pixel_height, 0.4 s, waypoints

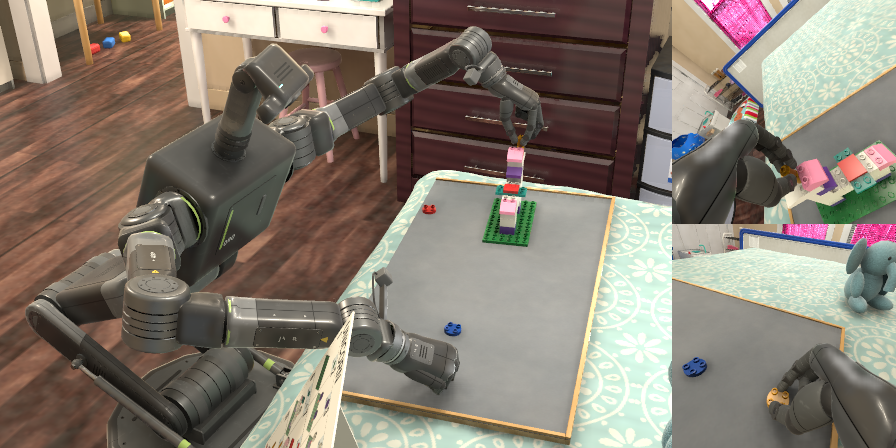R 121 970 1194, 14 86 48, 96 -1 -27, 6, tips 16 31 124, 16 60 125, 6 45 63, -10 42 56, -22 41 51. L 355 806 1772, 5 100 -2, -96 5 29, 5, tips 15 -36 124, 24 -55 126, 6 -58 125, -10 -43 56, -22 -42 51. Base. Camera 1000, -3 49 87, 100 5 0

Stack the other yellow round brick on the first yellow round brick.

R436374026500500501494t500512497i501490497m500500500r500500500l501499501 L520139187499500501495t502481493i498510496m500510495r500501500l501501501 B500500500
